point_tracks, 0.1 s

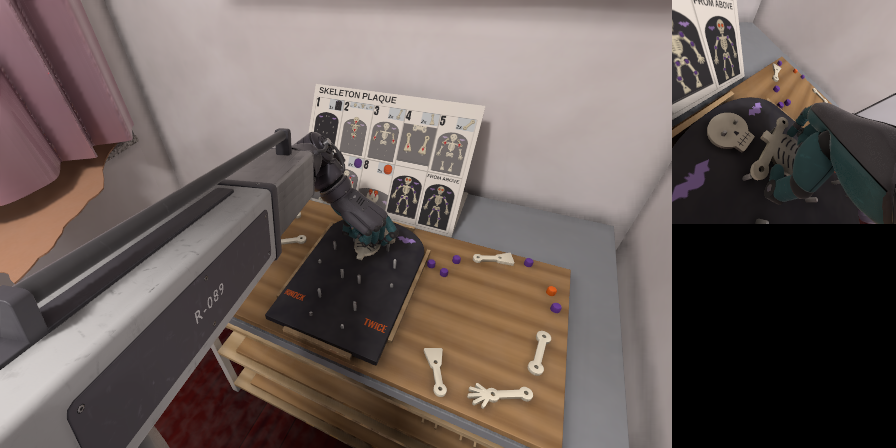R 71 39 797, 7 75 66, 90 24 -37, 25, tips 16 17 107, 16 80 107, 7 33 77, -8 30 70, -17 31 62. Base. Camera 1382, -6 -75 -66
0: (367.5, 196.6, 0.718)
1: (358.6, 238.6, 0.805)
2: (378.0, 243.9, 0.788)
3: (0.016, 0.017, 0.107)
4: (0.016, 0.080, 0.107)
5: (0.007, 0.033, 0.077)
6: (-0.008, 0.030, 0.070)
7: (-0.017, 0.031, 0.062)
base: (0.000, 0.000, 0.000)

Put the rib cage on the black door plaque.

0: (365.1, 196.6, 0.722)
1: (359.4, 239.4, 0.806)
2: (372.3, 243.0, 0.795)
3: (0.016, 0.020, 0.106)
4: (0.016, 0.076, 0.106)
6: (-0.008, 0.030, 0.069)
7: (-0.017, 0.031, 0.063)
